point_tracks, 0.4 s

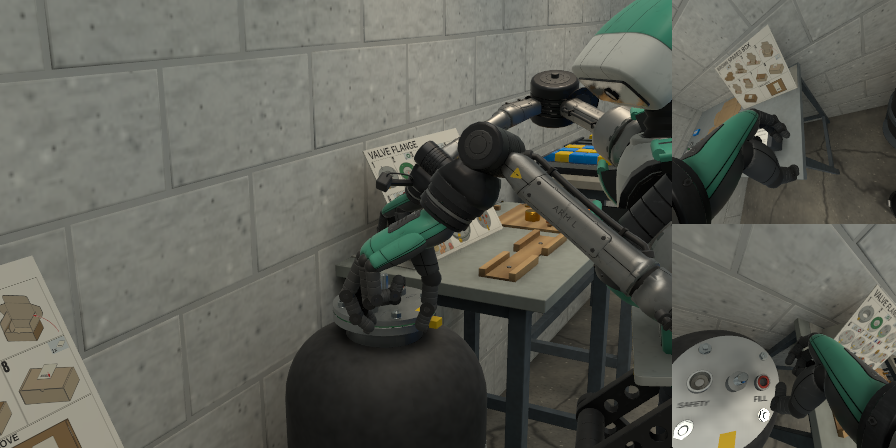R 120 57 1554, 3 96 26, -50 -21 84, 18, tips 17 24 107, 17 69 107, 7 44 74, -10 40 66, -21 39 60. L 67 107 896, 4 96 26, 99 1 -16, 44, tips 15 -17 125, 24 -76 125, 6 -77 125, -10 -40 66, -22 -39 60. Base. Camera 567, -3 -97 -26
0: (395.7, 192.6, 1.523)
1: (401.8, 254.5, 1.539)
2: (391.0, 249.9, 1.570)
3: (0.017, 0.024, 0.107)
4: (0.017, 0.069, 0.107)
5: (0.007, 0.044, 0.074)
6: (-0.010, 0.040, 0.066)
7: (-0.021, 0.039, 0.060)
10: (392.4, 215.4, 0.864)
11: (422.6, 318.8, 0.891)
12: (365.9, 317.2, 0.901)
13: (0.015, -0.017, 0.125)
14: (0.024, -0.076, 0.125)
15: (0.006, -0.077, 0.125)
16: (-0.010, -0.040, 0.066)
17: (-0.022, -0.039, 0.060)
base: (0.000, 0.000, 0.000)

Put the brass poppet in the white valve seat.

0: (395.5, 192.8, 1.522)
1: (401.6, 254.8, 1.537)
2: (390.7, 250.1, 1.569)
3: (0.016, 0.024, 0.107)
5: (0.007, 0.044, 0.075)
10: (392.5, 215.2, 0.864)
11: (422.7, 318.6, 0.890)
12: (366.1, 317.0, 0.901)
16: (-0.010, -0.040, 0.067)
17: (-0.021, -0.040, 0.059)
